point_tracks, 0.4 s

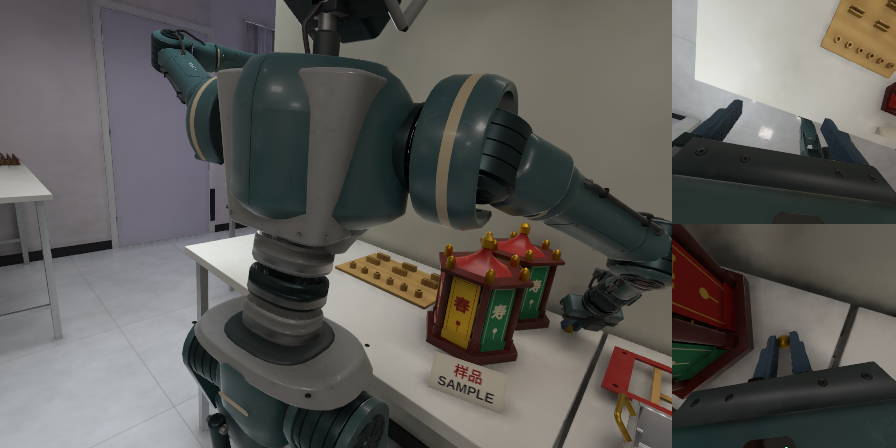R 606 261 908, 4 61 79, 98 14 -16, 17. L -141 -219 1028, -8 96 28, 81 22 -54, 110. Base. Camera 463, 9 -96 -27
0: (595.1, 304.7, 0.813)
1: (562.0, 322.9, 0.911)
2: (577.5, 325.6, 0.905)
10: (288.5, 105.0, 0.995)
11: (303.7, 150.6, 0.993)
12: (271.0, 145.9, 1.064)
base: (0.000, 0.000, 0.000)

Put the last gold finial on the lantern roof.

0: (598.3, 289.0, 0.786)
1: (565.6, 310.2, 0.882)
2: (574.0, 311.4, 0.880)
10: (288.6, 105.1, 0.995)
11: (303.8, 150.6, 0.993)
12: (271.1, 145.9, 1.064)
